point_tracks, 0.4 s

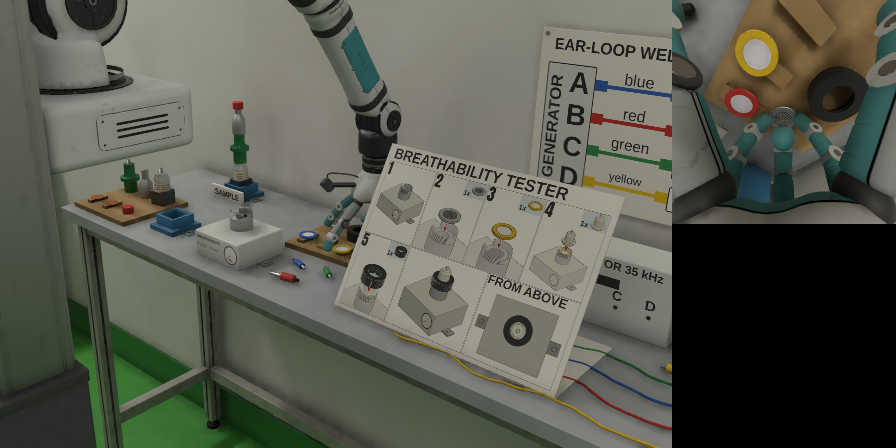R 80 33 1552, 0 93 36, 80 -21 56, 91, tips 0 -119 127, 110 -36 130, 12 16 149, 12 -18 94, -22 -7 150. Camera 624, 0 -93 -36
0: (375.9, 182.5, 1.509)
1: (352.9, 245.7, 1.521)
2: (395.3, 233.2, 1.583)
3: (0.000, -0.119, 0.127)
4: (0.110, -0.036, 0.130)
5: (0.012, 0.016, 0.149)
6: (0.012, -0.018, 0.094)
7: (-0.022, -0.007, 0.150)

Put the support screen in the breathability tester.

0: (376.0, 180.3, 1.507)
1: (353.7, 243.2, 1.520)
2: (394.6, 231.3, 1.580)
4: (0.111, -0.036, 0.129)
5: (0.008, 0.011, 0.146)
6: (0.012, -0.017, 0.094)
7: (-0.020, -0.005, 0.149)
